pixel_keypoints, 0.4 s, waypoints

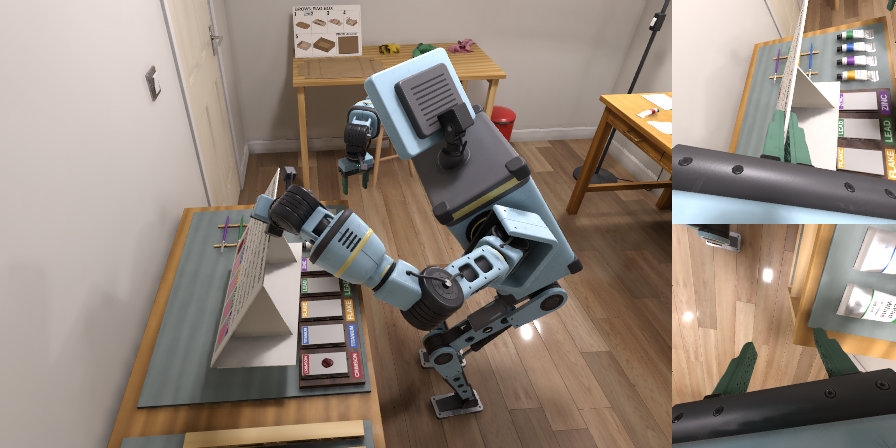R 68 -128 1586, 1 78 63, -89 29 -36, 68. L -154 -10 1034, -37 9 93, 88 36 32, 3. Base. Camera 972, -1 -78 -63

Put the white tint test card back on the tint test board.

R519401500 L430498532423508529411501526 B500500500
